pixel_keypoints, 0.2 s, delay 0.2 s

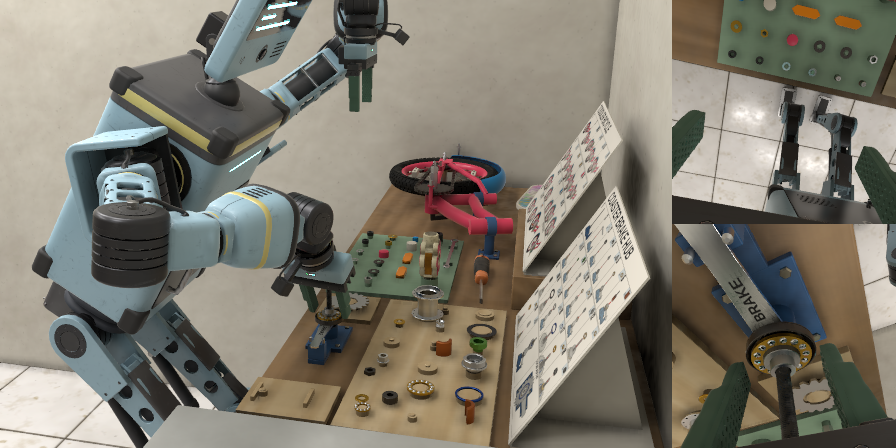R -12 145 1352, 18 74 65, -90 -13 41, 52. L 53 -260 1644, 1 95 32, -25 31 -92, 110. Base. Camera 627, -1 -95 -32

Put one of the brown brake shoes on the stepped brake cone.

R478539497 B500500500
